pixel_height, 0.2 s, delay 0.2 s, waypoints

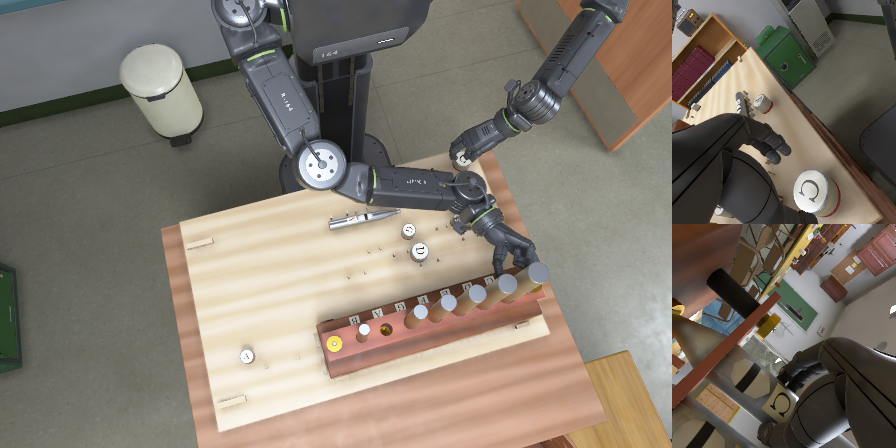R 332 928 203, -6 0 -100, 100 0 -6, 31, tips 13 17 104, 20 60 105, 5 60 105, -9 36 47, -18 35 43. L 302 1053 551, 0 100 0, 96 0 27, 56, tips 13 -5 104, 20 -73 106, 5 -73 105, -8 -34 55, -18 -33 49. Base. Camera 1133, -1 94 33, 100 1 0

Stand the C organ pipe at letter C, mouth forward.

R516284204500500500505t499498500i500503500m500503500r500499500l500500500 L467149080500499501499i500500500m500500500r500500500l500500500 B500500501
